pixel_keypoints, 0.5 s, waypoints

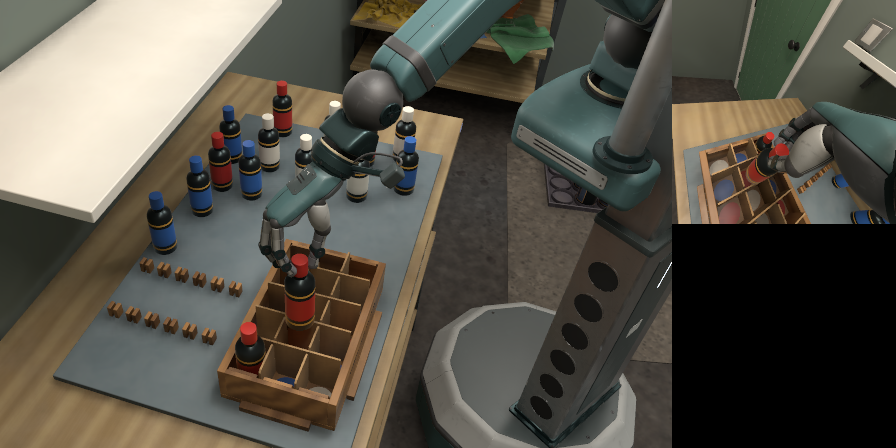R -49 52 888, 4 85 53, -94 20 -26, 16, tips 16 30 125, 22 61 126, 4 62 126. Base. Camera 1690, 4 -73 -69

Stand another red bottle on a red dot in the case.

R453449494467562492451568496t501510498i499494499m500497499 B500500500
